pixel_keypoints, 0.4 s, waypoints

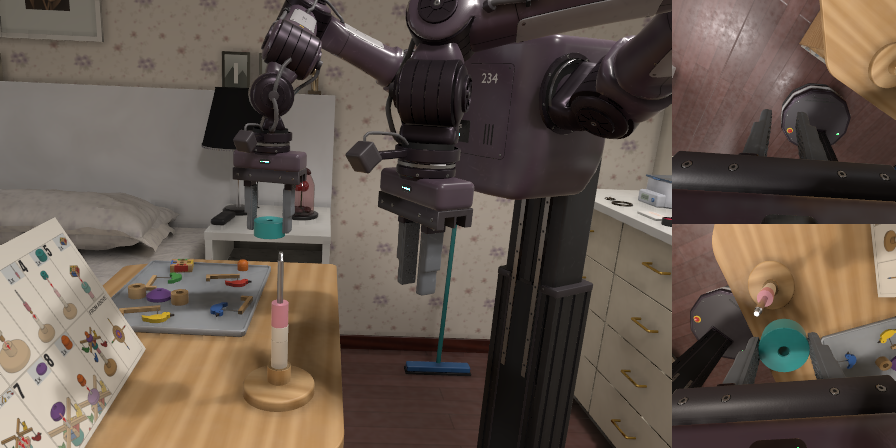R -111 -1 893, -4 97 25, -97 -10 21, 51. L 92 62 618, -4 97 25, -47 -24 85, 26. Base. Camera 520, 4 -97 -25

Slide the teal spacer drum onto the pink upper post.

R446373422463492429424488418 L588426500
